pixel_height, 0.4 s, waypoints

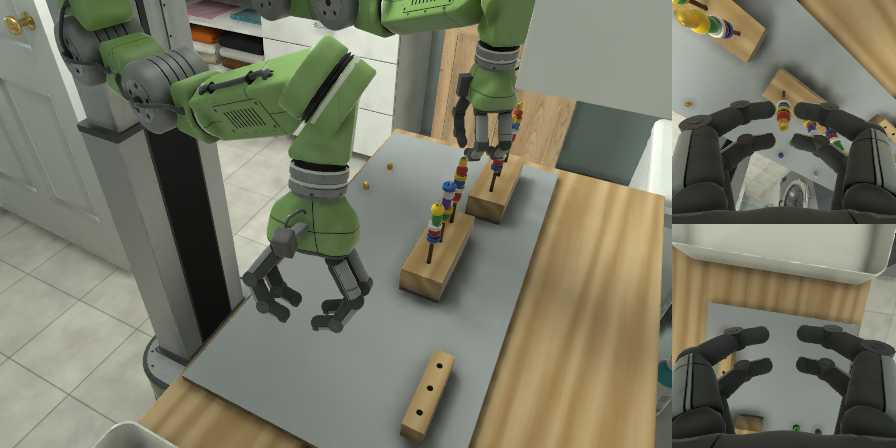R -34 441 361, -10 94 -32, -95 0 31, 24, tips 18 -21 130, 18 20 131, -18 20 130, -18 -20 130. L 230 438 708, -1 100 0, 12 0 -99, 16, tips 18 16 130, 18 -16 130, -18 -16 130, -18 16 131. Base. Camera 649, 0 64 77, 100 0 0

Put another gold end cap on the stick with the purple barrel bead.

R304317208500500500499t500500500i500500500m500500499r500500499 L467139218501491496503t500501500i500498500m500499500r500501500 B500500500
